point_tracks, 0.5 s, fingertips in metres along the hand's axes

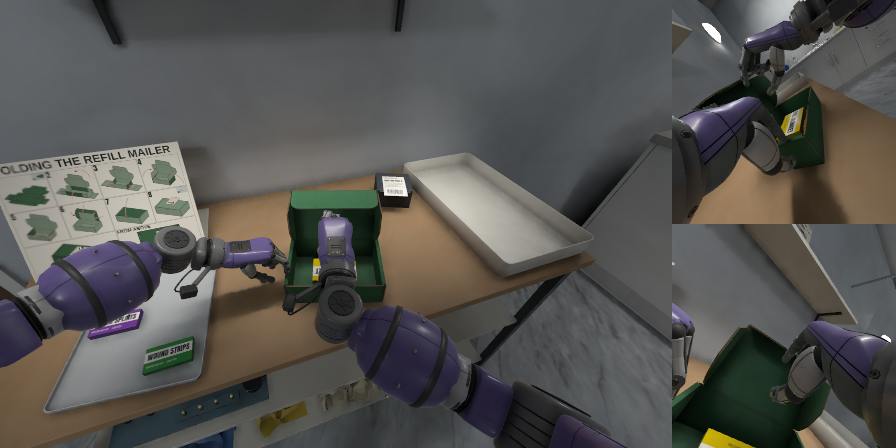R -13 15 592, 0 -10 99, 0 -99 -10, 29, tips 15 16 125, 15 75 126, 7 43 74, -10 40 66. L -136 118 622, 38 58 72, -86 52 3, 14, tips 15 -26 124, 15 -67 125, 6 -43 74, -10 -40 66. Base. Head 0 42. Camera 579, 0 -74 -67
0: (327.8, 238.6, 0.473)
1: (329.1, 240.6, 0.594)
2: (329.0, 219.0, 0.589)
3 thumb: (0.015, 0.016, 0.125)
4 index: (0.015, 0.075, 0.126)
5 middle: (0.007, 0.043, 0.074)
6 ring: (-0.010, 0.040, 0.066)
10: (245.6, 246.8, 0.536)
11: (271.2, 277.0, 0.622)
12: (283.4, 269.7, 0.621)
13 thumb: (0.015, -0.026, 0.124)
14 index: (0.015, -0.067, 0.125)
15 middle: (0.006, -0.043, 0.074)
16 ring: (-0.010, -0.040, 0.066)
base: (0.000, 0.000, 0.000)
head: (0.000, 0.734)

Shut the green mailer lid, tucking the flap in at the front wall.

0: (326.6, 200.5, 0.420)
1: (328.1, 230.2, 0.532)
2: (328.4, 206.5, 0.543)
4 index: (0.015, 0.078, 0.126)
6 ring: (-0.010, 0.041, 0.066)
10: (246.5, 250.8, 0.543)
11: (272.7, 279.5, 0.629)
12: (280.1, 275.3, 0.629)
14 index: (0.017, -0.054, 0.122)
